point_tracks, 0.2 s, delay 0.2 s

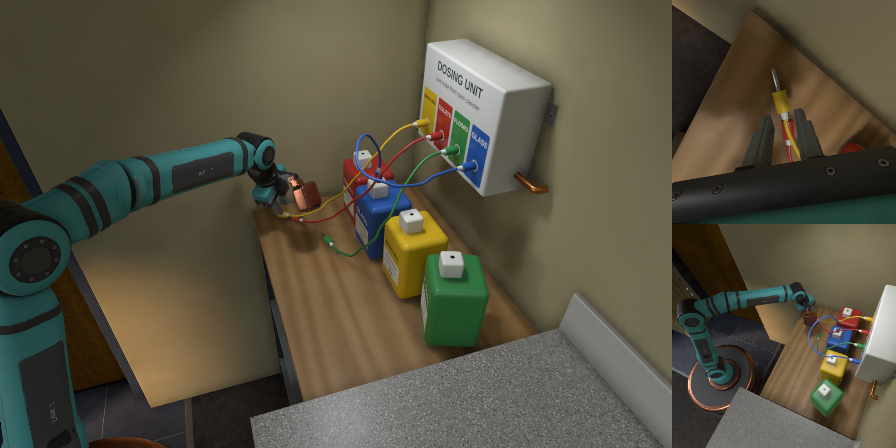R -153 -51 1264, 20 55 81, 38 -81 45, 25. Camera 1630, -2 -79 -61
0: (266.7, 177.9, 1.166)
1: (276.9, 211.3, 1.253)
2: (283.9, 198.7, 1.274)

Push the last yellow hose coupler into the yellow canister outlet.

0: (267.2, 178.8, 1.166)
1: (276.7, 211.9, 1.255)
2: (283.7, 199.3, 1.275)
